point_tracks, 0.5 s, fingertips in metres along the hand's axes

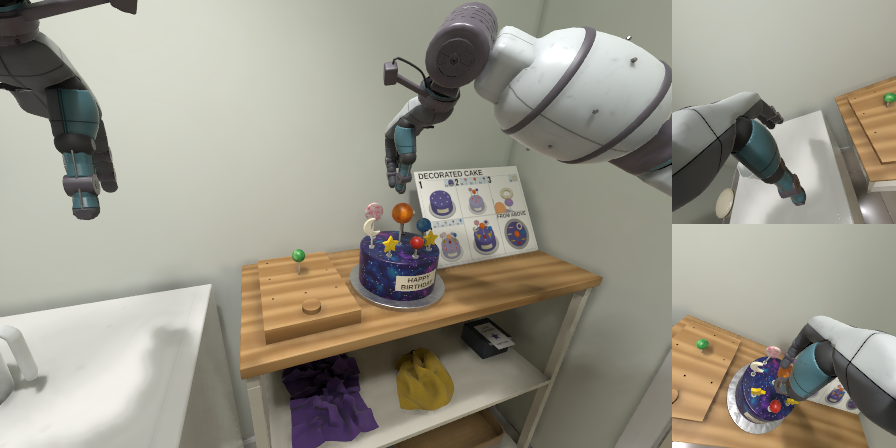R 130 -90 557, -4 92 40, -13 -40 91, 7, tips 21 38 153, 23 78 155, 9 53 91. L -306 -42 333, 0 94 35, 57 29 -77, 119, tips 21 14 152, 30 -130 154, 6 -130 154. Camera 401, 0 -94 -35
0: (404.3, 119.7, 0.509)
1: (398.6, 182.3, 0.544)
2: (394.2, 179.0, 0.569)
3 thumb: (0.021, 0.038, 0.153)
4 index: (0.023, 0.078, 0.155)
5 middle: (0.009, 0.053, 0.091)
10: (57.8, 83.7, 0.291)
11: (83.9, 202.7, 0.280)
12: (99.7, 181.0, 0.387)
13 thumb: (0.021, 0.014, 0.152)
14 index: (0.030, -0.130, 0.154)
15 middle: (0.006, -0.130, 0.154)

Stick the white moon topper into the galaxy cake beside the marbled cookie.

0: (418.0, 115.7, 0.490)
1: (411.7, 180.8, 0.525)
2: (406.4, 177.5, 0.550)
5 middle: (0.009, 0.054, 0.092)
10: (58.0, 84.1, 0.292)
11: (83.9, 202.9, 0.280)
12: (99.7, 181.2, 0.387)
